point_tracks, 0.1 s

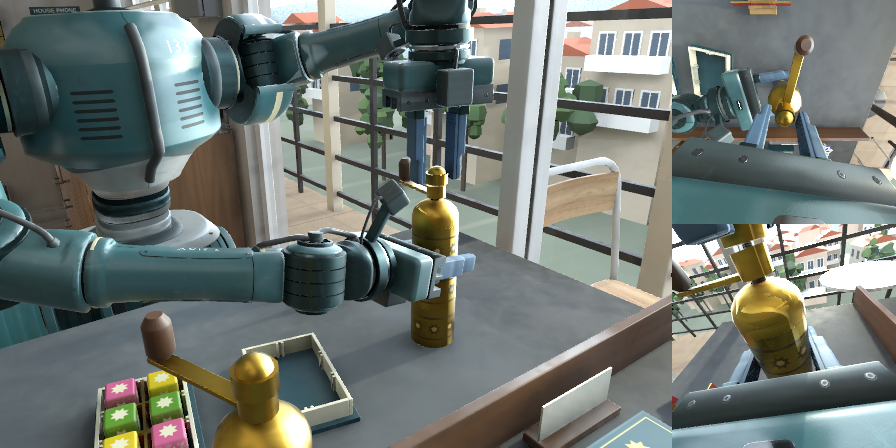R 135 39 641, 75 -6 66, 65 25 -72, 54. L 114 -62 589, 4 93 36, 94 -16 29, 34. Base. Camera 382, -4 -93 -36
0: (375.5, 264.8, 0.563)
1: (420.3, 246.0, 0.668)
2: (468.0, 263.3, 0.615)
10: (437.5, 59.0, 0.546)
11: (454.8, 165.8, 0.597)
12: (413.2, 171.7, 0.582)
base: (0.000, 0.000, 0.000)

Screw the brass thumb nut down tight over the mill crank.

0: (375.1, 264.6, 0.563)
1: (423.6, 247.3, 0.664)
2: (463.2, 261.5, 0.620)
10: (438.7, 61.3, 0.545)
11: (457.4, 167.5, 0.599)
12: (411.2, 174.0, 0.581)
